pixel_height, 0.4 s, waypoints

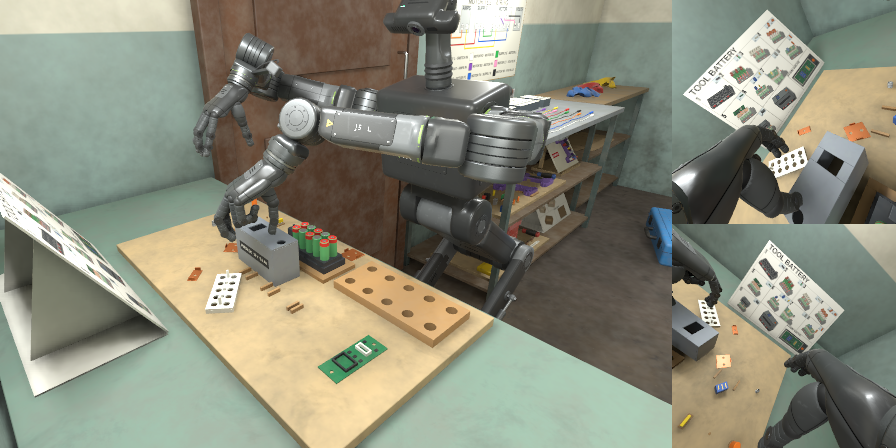R -253 257 960, 0 100 0, -74 0 -68, 96, tips 15 -12 123, 21 106 124, 4 106 125, -13 107 122, -28 104 102. L -159 344 695, -1 100 1, 97 0 26, 58, tips 15 -11 125, 24 -84 126, 6 -84 125, -10 -40 66, -22 -40 59. Base. Camera 468, 0 43 90, 100 1 0

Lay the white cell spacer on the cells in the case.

R227145211t500500500 L219257097498521500501t500500500i500500500m500500500r500500500l501501501 B500500500
